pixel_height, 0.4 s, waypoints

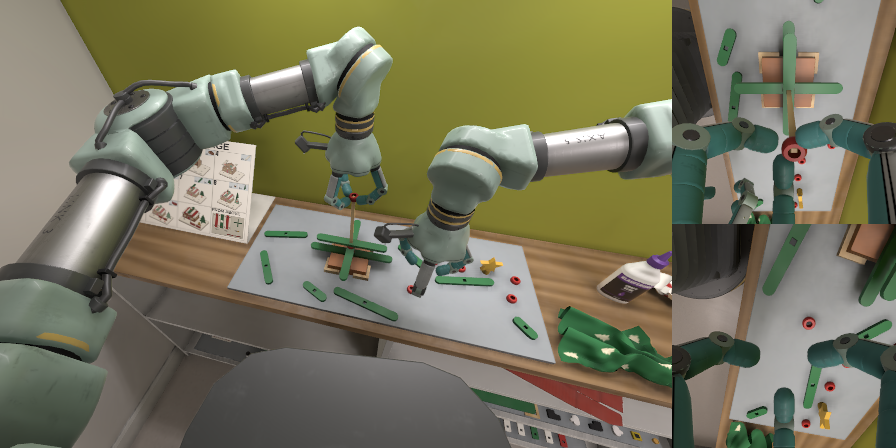R 160 428 282, 0 100 0, 46 0 89, 42, tips 0 -29 132, 25 14 132, -25 15 133. L 29 360 405, 0 100 0, -29 0 96, 18, tips 0 19 133, 12 -7 131, -15 -9 133. Base. Camera 567, 0 72 69, 100 0 0

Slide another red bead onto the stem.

R422273139500500500501t500500500i499500500m500500499 L349223141535500468496t500498499i500500500m502504498 B500500500
